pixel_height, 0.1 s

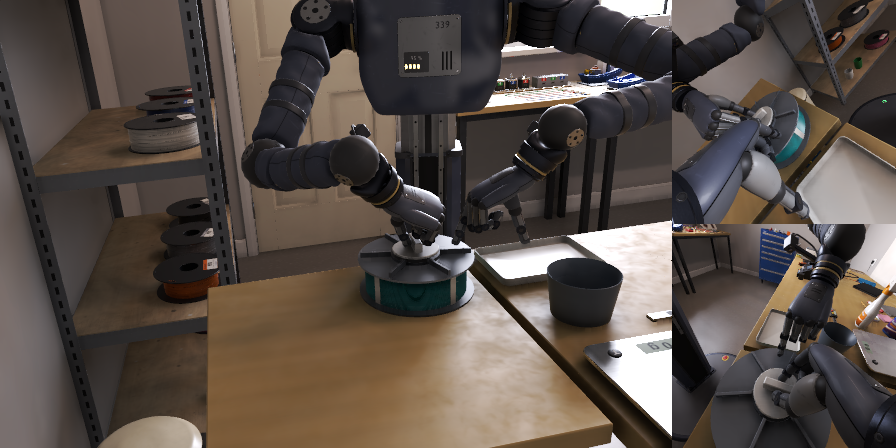R 110 406 934, -3 92 40, 100 0 6, 5, tips 16 33 124, 16 61 126, 7 45 63, -10 43 56, -22 42 51. L 241 423 957, 0 100 0, 99 0 -11, 71, tips 15 12 123, 15 -105 124, 7 -43 74, -10 -40 66, -22 -39 60. Base. Camera 502, -2 37 93, 100 6 0

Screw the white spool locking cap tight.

R415239094483500498508t500492500i499508500m500500502r500499502l501499501 L488241073500500500501t500500500i500499500m500500500r500500500l500500500 B500500500
